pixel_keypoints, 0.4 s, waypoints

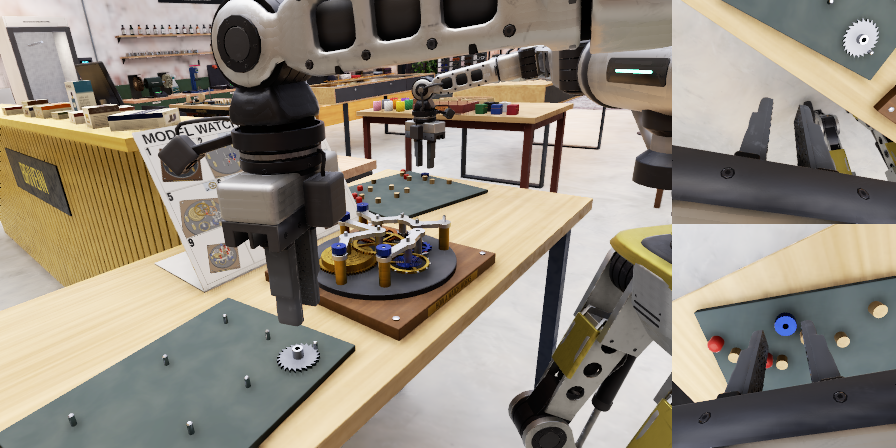R 259 -178 1282, 7 93 35, 60 24 -76, 33. L -32 67 383, 7 93 36, 39 -36 85, 22. Base. Camera 363, -7 -93 -36

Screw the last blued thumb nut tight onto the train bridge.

R587361507 L446412500473595500451631500 B500500500
